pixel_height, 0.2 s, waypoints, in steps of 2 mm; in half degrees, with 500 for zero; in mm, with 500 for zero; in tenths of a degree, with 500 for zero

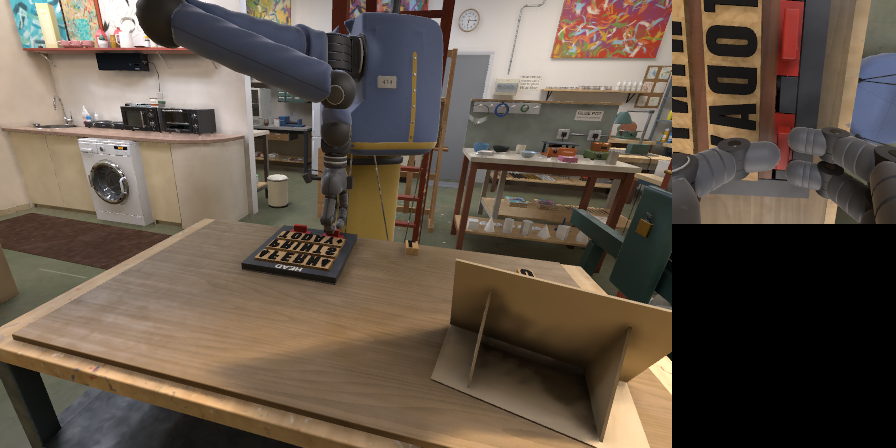R 2 336 828, -1 100 0, 25 0 97, 5, tips 0 -15 158, 15 12 160, -15 12 160. Base. Camera 1266, 1 36 93, 100 -3 0

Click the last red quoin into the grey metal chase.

R332228466500500500495t500509495i500493496m500493497 B500500500
